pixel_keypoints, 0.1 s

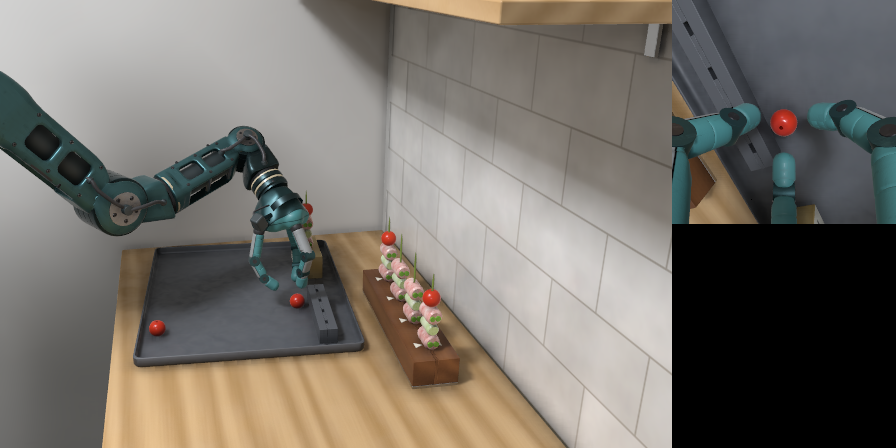R -80 95 1247, 15 97 17, -68 -3 73, 41, tips 0 -28 153, 25 14 153, -25 14 152. Base. Camera 587, 1 -94 -35

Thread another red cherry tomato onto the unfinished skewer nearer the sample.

R443481501464583502444578499i500499500m500500500 B500500500
